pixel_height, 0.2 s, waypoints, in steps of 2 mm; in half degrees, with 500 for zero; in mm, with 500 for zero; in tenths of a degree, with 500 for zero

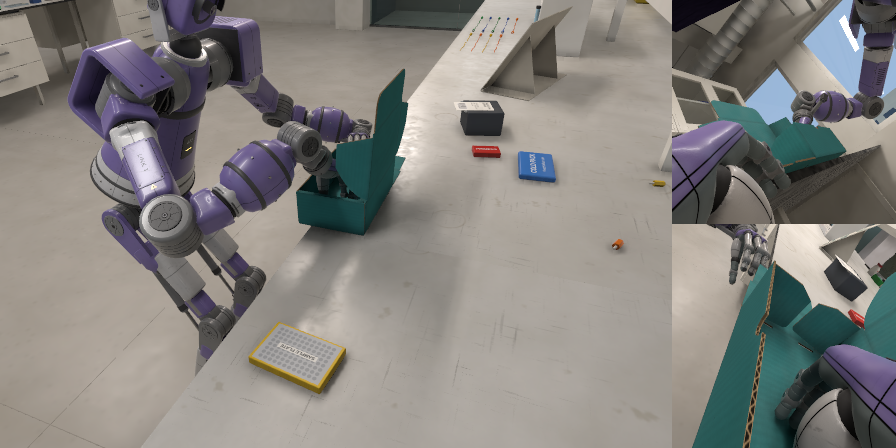R -7 561 936, 10 99 -6, 63 -2 78, 40, tips 15 19 124, 21 74 125, 4 74 125, -13 75 122. L 39 627 1287, -7 53 -85, 5 85 53, 55, tips 15 -11 124, 21 -81 125, 4 -82 125, -12 -83 122. Base. Camera 1479, -1 55 83, 100 2 0

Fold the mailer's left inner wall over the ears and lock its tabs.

R337208453500500501503t501500500i500505501 L351157439503502500499t500500500i500500500m500500500r500500500 B500500500
